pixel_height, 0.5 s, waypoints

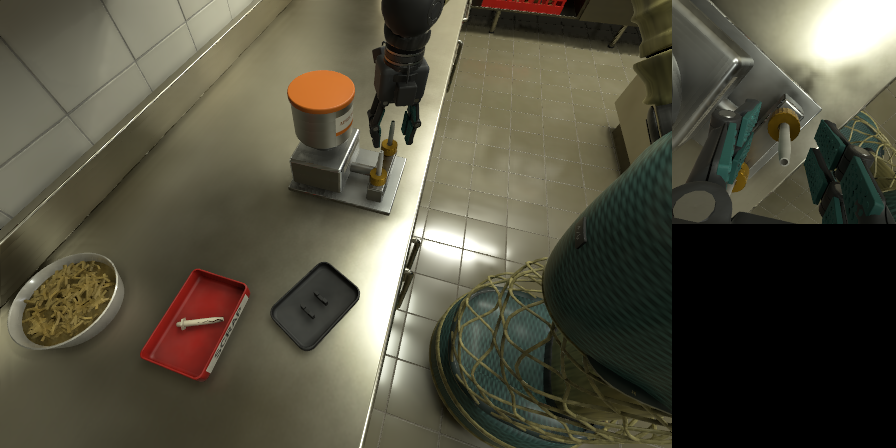R 103 425 515, 0 100 0, 99 0 12, 55. Camera 536, -2 83 56, 100 2 0

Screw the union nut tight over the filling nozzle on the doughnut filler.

R410093200500500500548
